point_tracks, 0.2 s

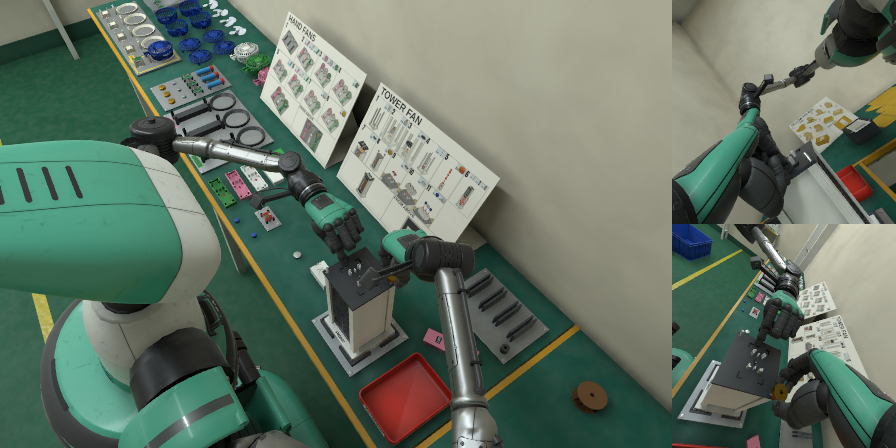R 108 93 842, 4 61 79, -31 -75 59, 16, tips 14 31 124, 23 64 125, 6 61 125, -9 40 61, -21 40 55. L 17 70 888, 42 89 18, -35 -3 94, 0, tips 22 -44 80, 17 -46 124, 6 -43 75, -10 -40 66, -22 -39 60. Base. Camera 985, -4 -61 -79
0: (398.7, 235.2, 0.747)
1: (397.8, 282.0, 0.832)
2: (390.1, 265.9, 0.853)
3: (0.014, 0.031, 0.124)
4: (0.023, 0.064, 0.125)
5: (0.006, 0.061, 0.125)
6: (-0.009, 0.040, 0.061)
7: (-0.021, 0.040, 0.055)
10: (317.4, 203.4, 0.866)
11: (342.0, 258.8, 0.898)
12: (345.8, 259.8, 0.879)
13: (0.022, -0.044, 0.080)
14: (0.017, -0.046, 0.124)
15: (0.006, -0.043, 0.075)
16: (-0.010, -0.040, 0.066)
17: (-0.022, -0.039, 0.060)
base: (0.000, 0.000, 0.000)

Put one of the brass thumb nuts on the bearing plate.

0: (399.1, 235.9, 0.750)
1: (396.5, 279.2, 0.839)
2: (392.0, 269.7, 0.851)
3: (0.016, 0.041, 0.121)
4: (0.023, 0.059, 0.124)
5: (0.006, 0.057, 0.123)
6: (-0.010, 0.040, 0.062)
10: (318.0, 204.7, 0.871)
11: (342.2, 259.8, 0.903)
12: (346.0, 260.9, 0.884)
14: (0.020, -0.035, 0.118)
16: (-0.010, -0.040, 0.067)
